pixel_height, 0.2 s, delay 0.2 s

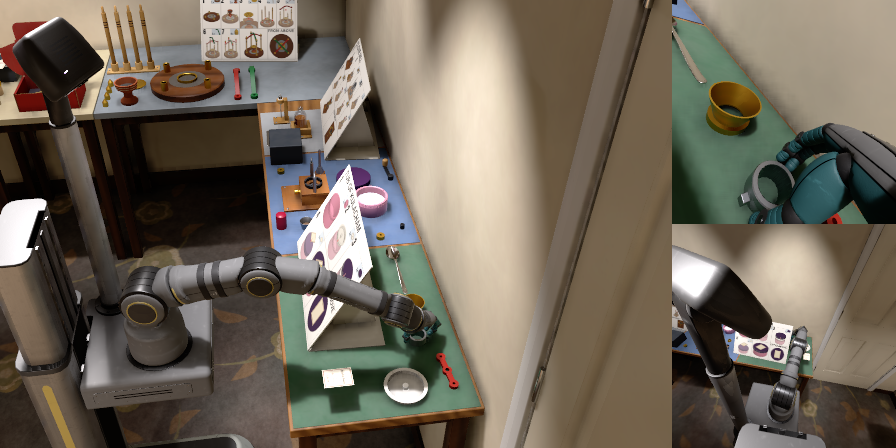R 203 1252 1155, -10 98 18, 87 0 48, 53, tips 12 6 105, 20 72 106, 5 71 105. Base. Camera 1275, 0 62 79, 100 0 0

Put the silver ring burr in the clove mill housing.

R417333023500499500487t500506500i500493500m500492500
